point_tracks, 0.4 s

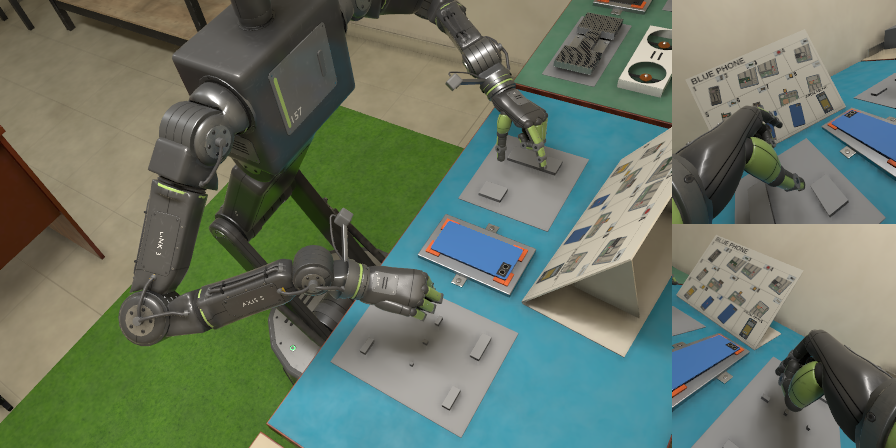R 165 125 1040, 61 35 71, 77 -4 -64, 0, tips 21 44 80, 18 48 125, 6 44 74, -10 40 66, -22 39 60. L 372 -130 1192, 15 92 37, -56 -23 80, 61, tips 15 5 124, 15 -99 125, 6 -44 74, -10 -40 66, -21 -39 60. Base. Camera 1010, -18 -61 -77
0: (392.3, 274.5, 0.954)
1: (424.4, 294.0, 1.046)
2: (434.4, 294.3, 1.033)
3: (0.021, 0.044, 0.080)
4: (0.018, 0.048, 0.125)
5: (0.006, 0.044, 0.074)
6: (-0.010, 0.040, 0.066)
7: (-0.022, 0.039, 0.060)
10: (518.2, 98.9, 1.147)
11: (504.4, 155.4, 1.224)
12: (537.1, 161.3, 1.160)
13: (0.015, 0.005, 0.124)
14: (0.015, -0.099, 0.125)
15: (0.006, -0.044, 0.074)
16: (-0.010, -0.040, 0.066)
17: (-0.021, -0.039, 0.060)
base: (0.000, 0.000, 0.000)

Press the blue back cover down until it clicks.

0: (389.1, 280.2, 0.948)
1: (421.7, 298.6, 1.040)
2: (431.7, 299.0, 1.028)
3: (0.021, 0.044, 0.081)
4: (0.017, 0.048, 0.124)
5: (0.006, 0.044, 0.075)
10: (518.2, 99.0, 1.148)
11: (504.3, 155.5, 1.225)
12: (537.1, 161.4, 1.160)
